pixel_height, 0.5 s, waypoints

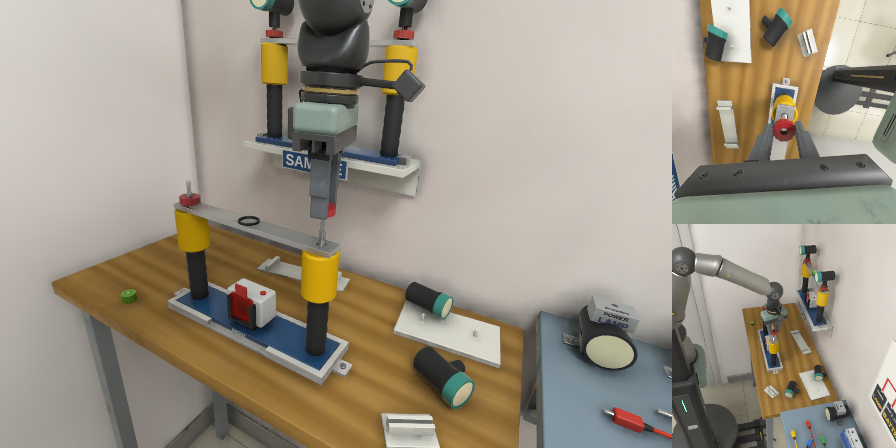R -5 143 408, 0 100 0, -25 0 -97, 31. Base. Camera 394, 3 38 92, 100 -7 0

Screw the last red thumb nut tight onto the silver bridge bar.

R322222225500458499469 B500500500
